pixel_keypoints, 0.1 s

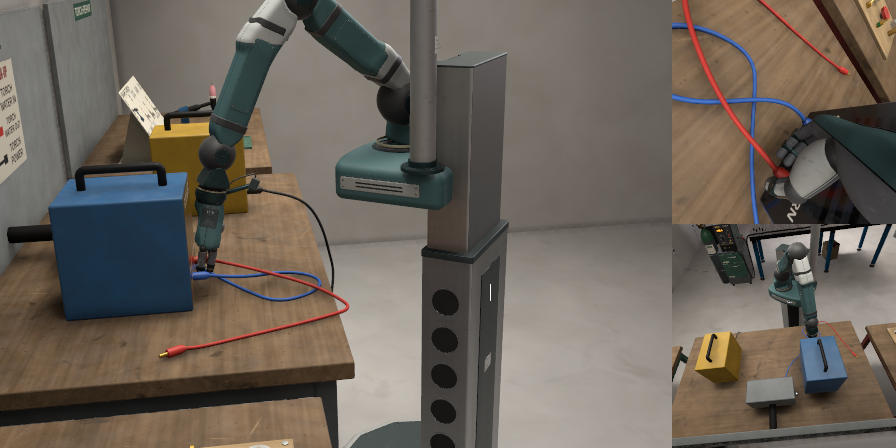R -272 74 1659, -17 63 76, -8 76 -64, 29, tips 15 25 124, 21 69 125, 4 68 125. Base. Camera 1507, -3 -95 -32

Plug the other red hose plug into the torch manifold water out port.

R376495497376536496371558498t500500500i500500500m500500500 B500500500
